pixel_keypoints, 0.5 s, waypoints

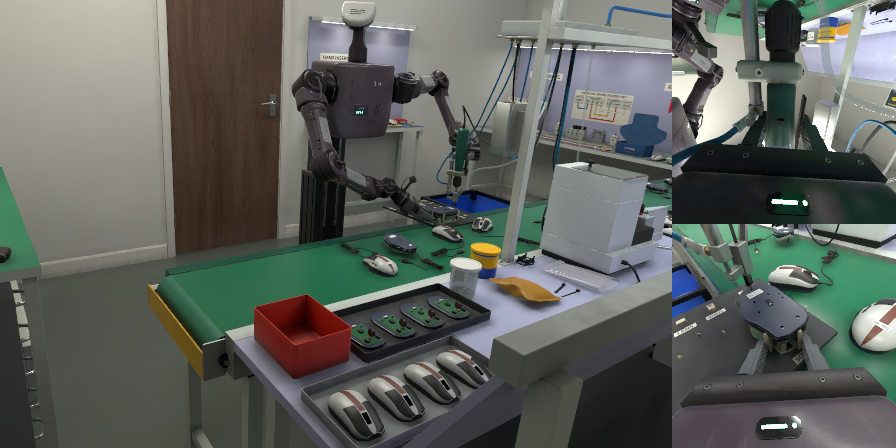R 370 -30 2100, 84 52 15, -2 31 -95, 49. L 486 -260 2065, -41 26 -87, 91 13 -39, 45. Base. Camera 642, 6 -95 -32

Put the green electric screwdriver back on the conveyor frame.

R567463500591484497593491503 L629388498631396499617394497 B500500500
